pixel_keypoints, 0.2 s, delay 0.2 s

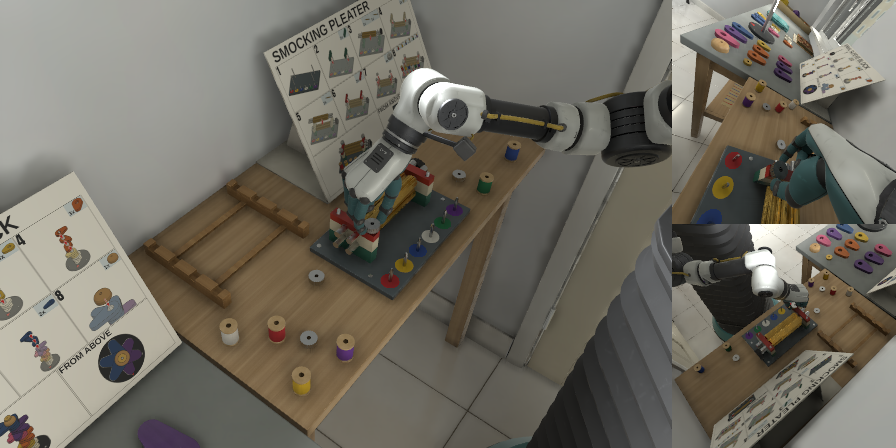R 58 -2 976, -4 70 71, -79 42 -45, 15, tips 14 26 125, 15 66 126, 7 45 70, -10 41 62, -21 40 56. Base. Camera 789, 3 -70 -71

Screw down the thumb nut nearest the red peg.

R540412500541491498527502501t483505500i515495500m500500499r500500499l500500500 B500500500
